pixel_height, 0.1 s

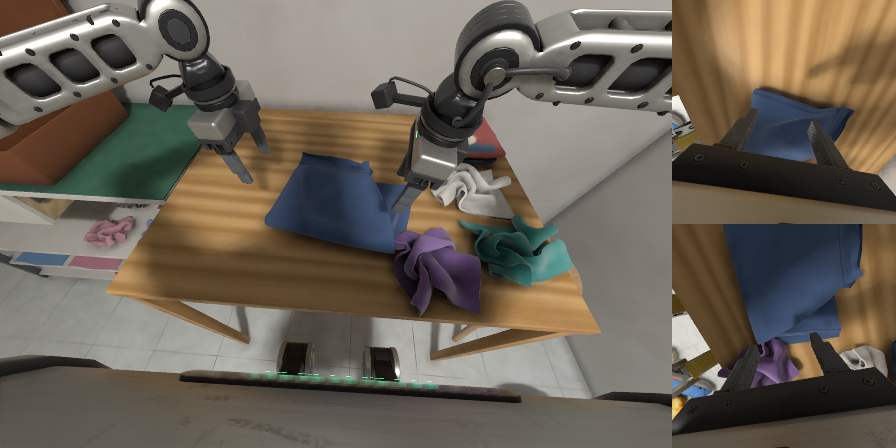R 116 285 278, -14 98 13, 24 -9 97, 70. L -156 285 346, 13 99 6, 25 -9 97, 71. Base. Head 3 55. Camera 422, 0 82 57, 100 0 0

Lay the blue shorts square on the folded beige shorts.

R389204112499501499497 L265180113499501502497 B500500500 E501500
